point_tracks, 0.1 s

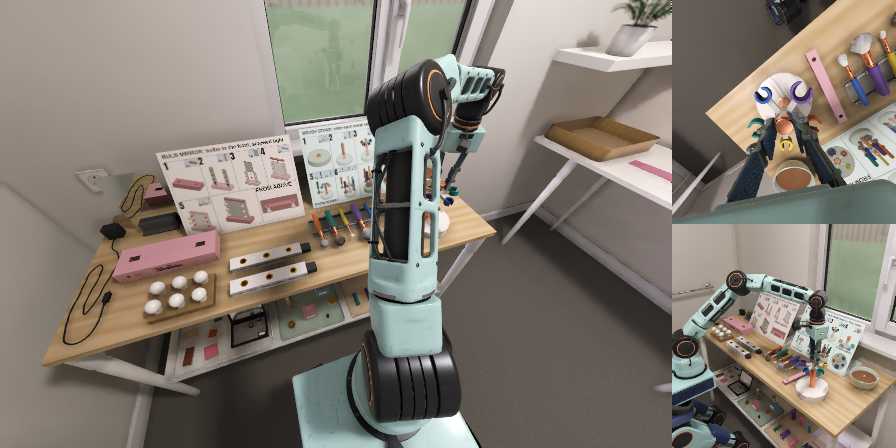R 340 -133 723, 1 69 73, -100 -4 5, 28. Base. Head -18 47. Camera 624, 0 -69 -73
0: (454.6, 147.1, 0.635)
1: (447.9, 182.0, 0.722)
2: (432.8, 181.5, 0.724)
base: (0.000, 0.000, 0.000)
head: (-0.318, 0.814)

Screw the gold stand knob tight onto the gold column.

0: (454.7, 147.2, 0.635)
1: (445.3, 183.4, 0.717)
2: (434.9, 180.1, 0.728)
head: (-0.316, 0.815)
